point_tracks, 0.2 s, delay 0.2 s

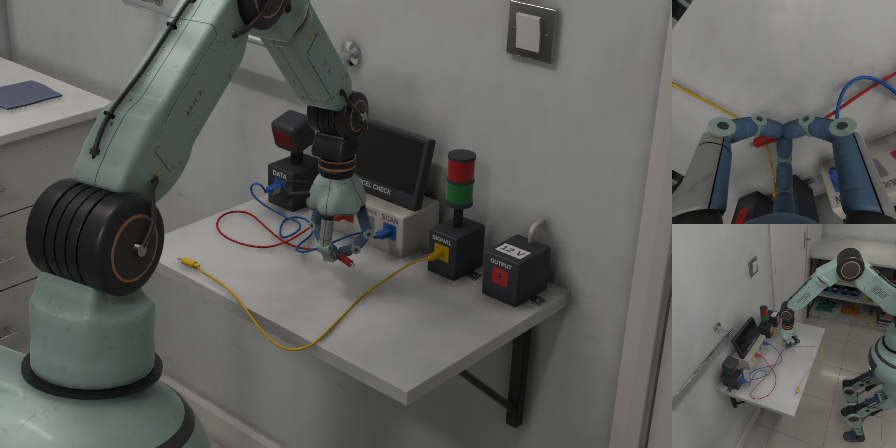R 0 54 1831, -1 91 42, 34 -39 85, 3, tips 0 -10 132, 7 3 131, -9 6 132. Base. Camera 1666, 1 -90 -43
0: (335.8, 188.6, 1.780)
1: (332.4, 259.0, 1.821)
2: (337.2, 253.2, 1.840)
3: (0.000, -0.010, 0.132)
4: (0.007, 0.003, 0.131)
5: (-0.009, 0.006, 0.132)
base: (0.000, 0.000, 0.000)

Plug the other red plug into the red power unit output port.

0: (355.3, 178.1, 1.753)
1: (355.5, 250.0, 1.793)
2: (356.3, 244.7, 1.811)
3: (0.000, -0.007, 0.130)
4: (0.006, 0.003, 0.131)
5: (-0.006, 0.004, 0.130)
